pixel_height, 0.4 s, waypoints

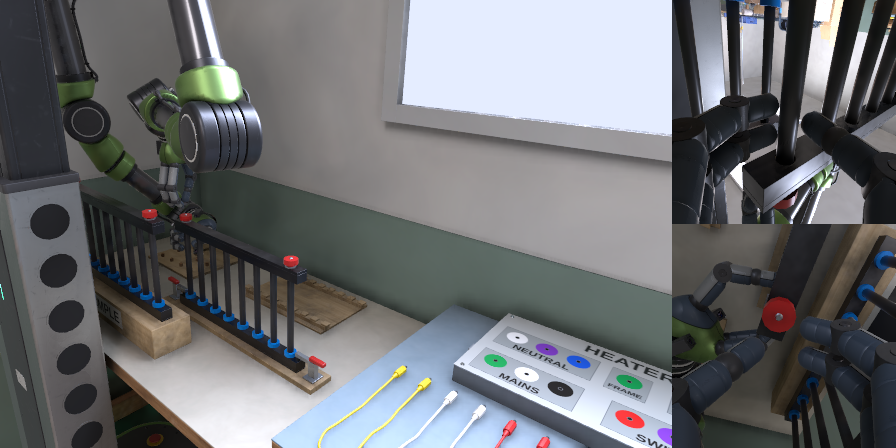R -346 335 1071, 0 100 0, -26 0 -97, 23, tips 0 -22 144, 12 19 145, -12 17 146. L -340 444 1077, 2 0 -100, 100 0 2, 15, tips 0 21 145, 12 -12 145, -12 -12 146. Base. Camera 619, 1 34 94, 100 -3 0

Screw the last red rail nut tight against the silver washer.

R153177334500500500510t500496501i500505501m500507500 L192231183500500500511t500502500i500492501m500491500 B500500500
